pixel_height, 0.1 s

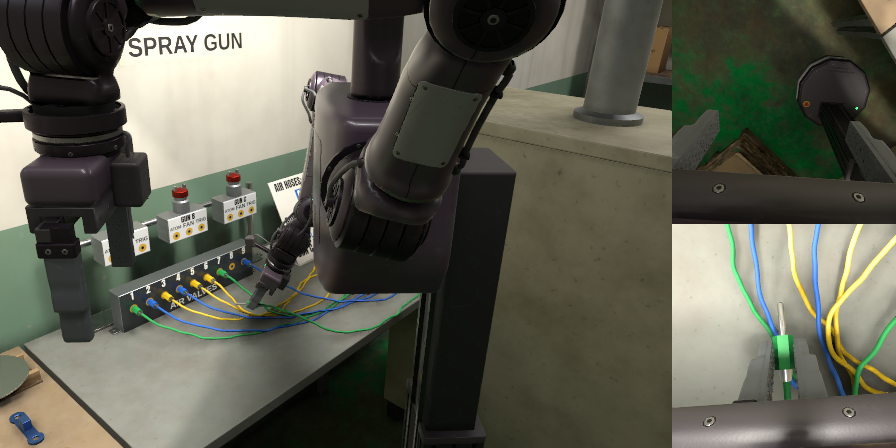R -186 752 1225, -49 87 3, 6 0 100, 16. L -190 241 413, 0 100 0, -7 0 100, 110. Base. Camera 846, 1 40 92, 100 -3 0

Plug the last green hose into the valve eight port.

R252291096500518500484 L102285605500500500500 B500500500
